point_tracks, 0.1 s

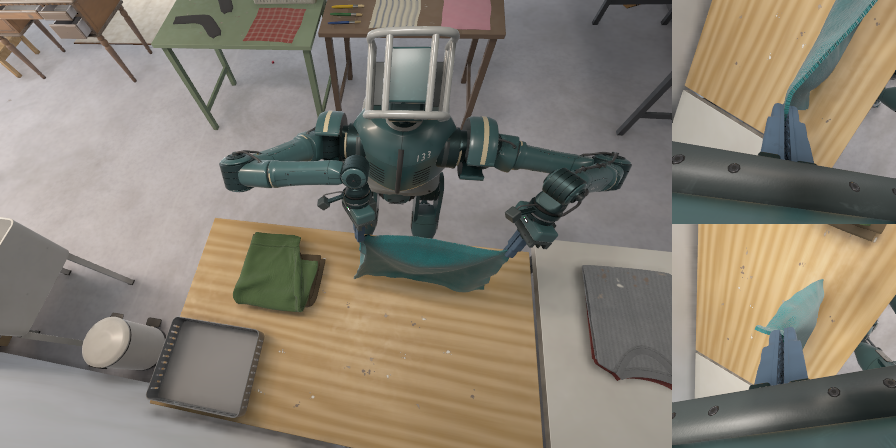R 64 32 918, 9 73 68, -35 -61 71, 3. L 438 69 849, -19 71 68, -4 -70 72, 3. Base. Camera 2035, -11 -43 -90
0: (356.3, 200.7, 0.836)
1: (360.2, 237.7, 0.909)
2: (356.9, 232.3, 0.926)
10: (537.7, 215.8, 0.768)
11: (507.3, 246.9, 0.857)
12: (511.0, 253.7, 0.841)
base: (0.000, 0.000, 0.000)

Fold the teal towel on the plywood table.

0: (355.2, 200.3, 0.839)
1: (359.1, 237.4, 0.911)
2: (356.9, 231.9, 0.928)
10: (537.5, 215.6, 0.769)
11: (507.6, 247.2, 0.858)
12: (510.8, 253.1, 0.843)
